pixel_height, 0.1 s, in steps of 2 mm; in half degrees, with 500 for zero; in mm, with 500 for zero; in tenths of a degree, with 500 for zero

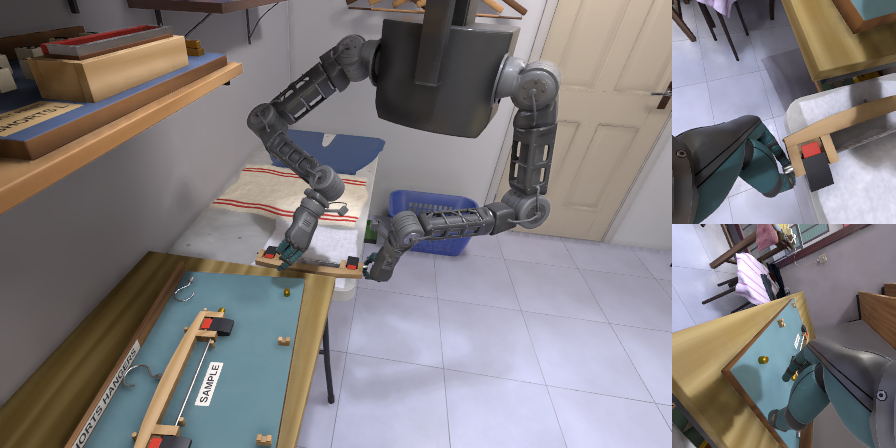R -110 612 737, -58 81 1, -4 -2 -100, 29, tips 15 16 124, 15 77 126, 7 43 74, -10 40 66. L 123 748 870, -31 64 70, 13 -71 70, 5, tips 15 -32 124, 16 -58 125, 7 -45 62, -10 -43 56. Base. Camera 1500, 2 56 83, 100 -4 0

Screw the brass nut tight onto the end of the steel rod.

R285266443498472513501t500500500i500500500m500500499r500500500 L366267376500500500495t501489497i502511496m500500500r500500500 B500500500
